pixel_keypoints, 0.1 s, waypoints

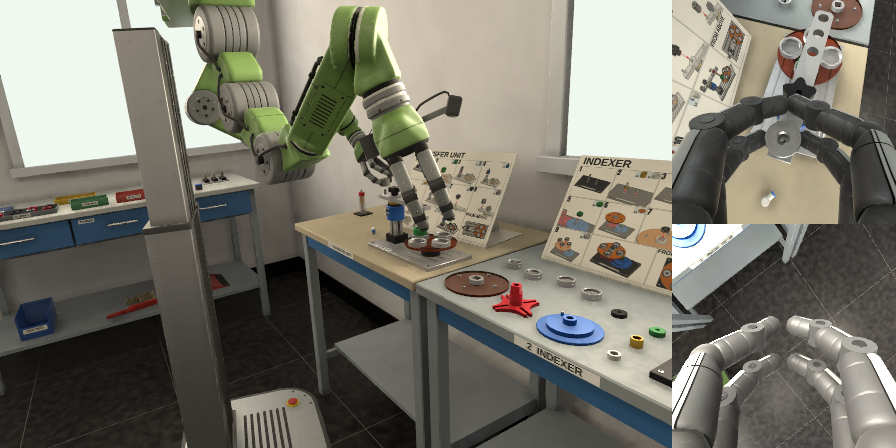R 133 -14 608, 41 91 10, -15 17 -97, 4, tips 18 -10 147, 18 10 147, -18 10 147, -18 -10 147. L 163 -152 1426, 54 78 -32, -73 24 -64, 0, tips 19 9 142, 18 -4 140, -18 -21 146, -18 21 146. Base. Camera 455, -8 -96 -26

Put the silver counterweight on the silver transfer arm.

R561362501595483497596486504t500499500i500500499m500500499r500500499 L529396502548437503552435503t500498499i500503499m500522492r500479492 B500500500
